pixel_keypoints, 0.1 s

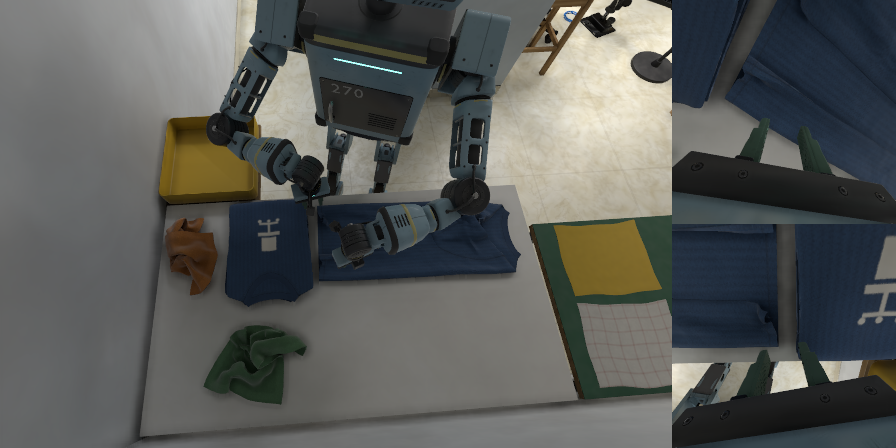R -78 -69 1098, 0 35 94, -96 25 -10, 40. L 47 114 1026, -1 34 94, 91 -38 15, 40. Base. Camera 1114, 1 -35 -94

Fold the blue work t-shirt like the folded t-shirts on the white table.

R478445518490466515472471517 L505543517514554514495562516 B500500500
